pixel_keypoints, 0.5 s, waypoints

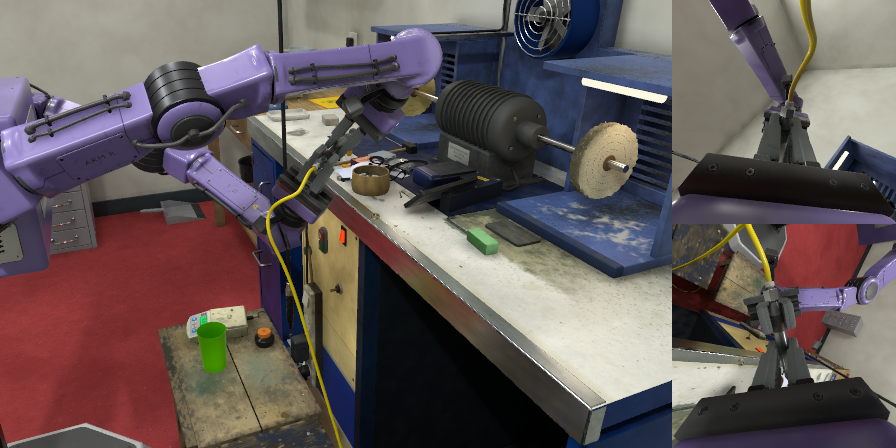R 4 -135 968, -53 51 68, -72 -69 -4, 15. L -19 -109 938, 42 -58 -69, 79 62 -4, 15. Camera 1301, 1 -91 -41

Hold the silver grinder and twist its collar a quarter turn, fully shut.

R542312500505387500496375500 L461466499499413499477386500
